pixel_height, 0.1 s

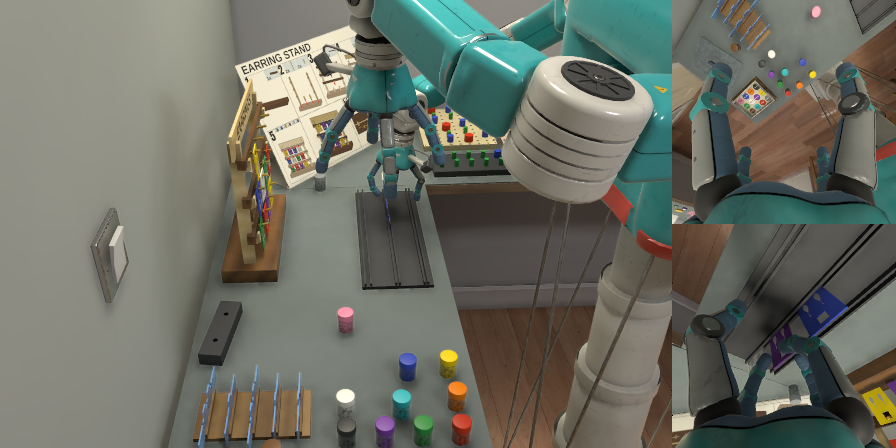R 99 748 1300, -13 99 1, -99 -13 7, 72, tips 0 -58 123, 1 0 118, 0 28 123, -30 0 123. L 43 384 747, 0 100 0, -9 0 100, 126, tips 0 73 123, 73 0 123, 0 -73 123, -73 0 123. Base. Camera 812, -2 54 84, 100 3 0

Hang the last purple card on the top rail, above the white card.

R390192064500500500497t500500500i500500500m500493501r500500500 L380160428
